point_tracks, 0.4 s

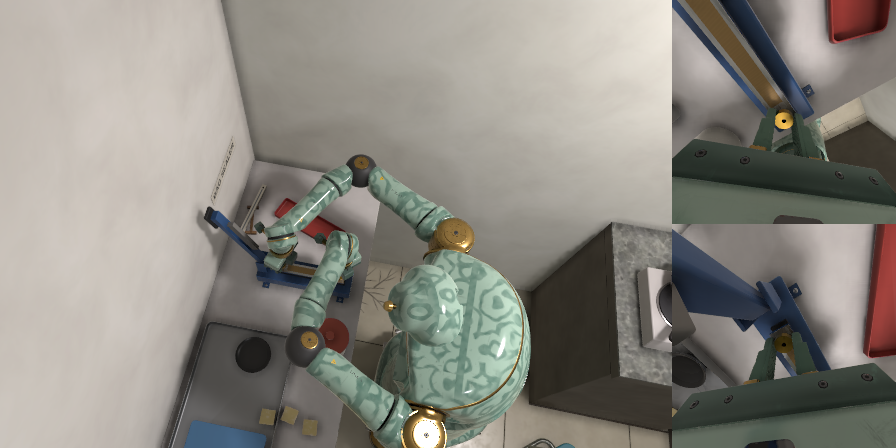R -163 120 1505, -9 43 90, 49 -77 42, 23. L 10 152 1494, -3 45 89, 85 -46 25, 23. Base. Camera 1494, 2 -44 -90
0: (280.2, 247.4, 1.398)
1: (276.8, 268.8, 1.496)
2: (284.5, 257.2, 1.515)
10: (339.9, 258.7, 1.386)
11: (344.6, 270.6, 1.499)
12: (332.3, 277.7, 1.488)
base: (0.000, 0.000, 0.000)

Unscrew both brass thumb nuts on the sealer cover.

0: (280.3, 247.0, 1.396)
1: (274.4, 269.8, 1.492)
2: (287.0, 255.7, 1.515)
10: (340.0, 258.4, 1.385)
11: (346.7, 270.6, 1.498)
12: (330.4, 277.3, 1.487)
